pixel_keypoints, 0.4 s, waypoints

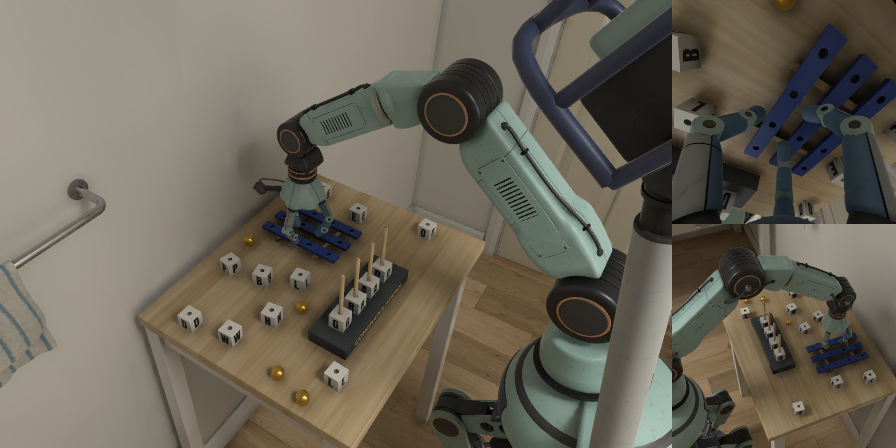R -72 14 1245, -3 75 66, 52 -55 65, 47, tips 0 -32 146, 27 16 147, -27 16 146. Base. Camera 880, 3 -75 -66

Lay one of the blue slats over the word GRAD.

R464446506456521508473499503t500501500i500500500m500500500
